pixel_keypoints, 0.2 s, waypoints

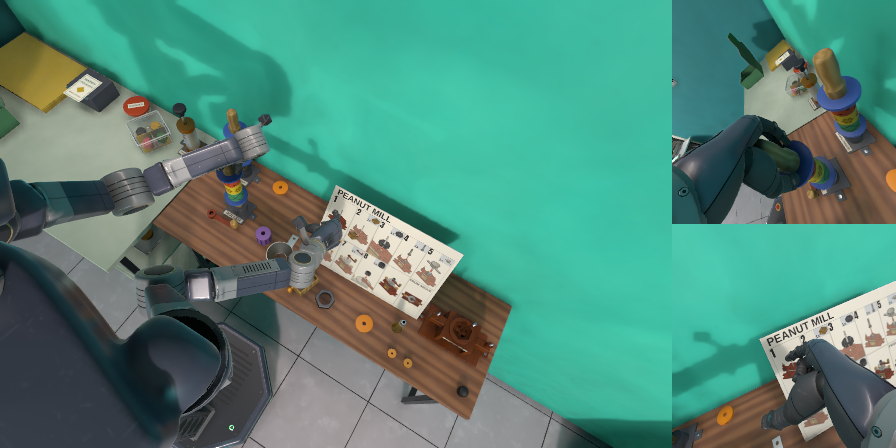R -48 -17 1117, -33 -38 86, 93 -28 23, 62, tips 15 -5 124, 15 99 126, 6 44 74, -10 40 66, -21 39 60. L -312 -166 1134, -9 43 90, 89 43 -12, 43, tips 15 -18 124, 23 -76 125, 6 -76 125, -10 -40 66, -22 -39 59. Base. Camera 1245, 9 -42 -90

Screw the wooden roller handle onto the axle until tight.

R496515500467497499497483501t500500500i500500500m500500500r500500500l500500500 L385375500401419501384409498t500500500i500500500m500499500r500500500l501500499 B500500500
